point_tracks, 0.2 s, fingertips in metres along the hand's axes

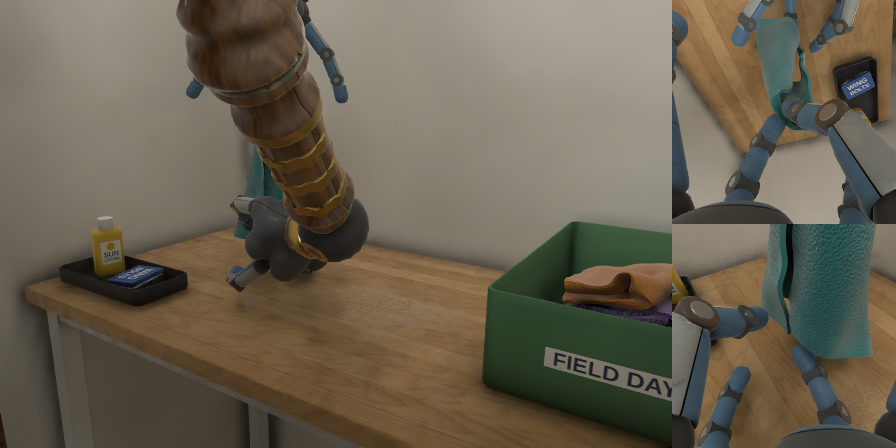R -111 23 904, -38 7 92, 71 67 24, 40, tips 0 -35 179, 139 0 161, 0 25 179, -70 0 179. L -107 -210 905, 0 97 25, -15 25 -96, 4, tips 0 11 180, 116 0 177, -1 -13 179, -129 0 171. Base. Camera 339, 0 -97 -25
0: (288.9, 233.2, 0.794)
1: (252.0, 224.9, 0.897)
2: (279.4, 249.5, 0.912)
3 thumb: (0.000, -0.035, 0.179)
4 index: (0.139, 0.000, 0.161)
5 middle: (0.000, 0.025, 0.179)
6 ring: (-0.070, 0.000, 0.179)
10: (266.6, 13.7, 0.875)
11: (266.9, 93.0, 0.894)
12: (270.6, 92.6, 0.917)
13 thumb: (0.000, 0.011, 0.180)
14 index: (0.116, 0.000, 0.177)
15 middle: (-0.001, -0.013, 0.179)
16 ring: (-0.129, 0.000, 0.171)
base: (0.000, 0.000, 0.000)

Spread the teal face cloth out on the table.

0: (285.7, 231.0, 0.804)
1: (249.5, 223.0, 0.907)
2: (276.9, 247.5, 0.922)
3 thumb: (0.000, -0.034, 0.179)
4 index: (0.140, 0.000, 0.161)
5 middle: (0.000, 0.026, 0.179)
10: (266.7, 13.6, 0.875)
11: (267.2, 92.9, 0.896)
12: (270.5, 92.6, 0.915)
13 thumb: (0.000, 0.000, 0.175)
14 index: (0.115, 0.000, 0.177)
15 middle: (0.000, 0.000, 0.173)
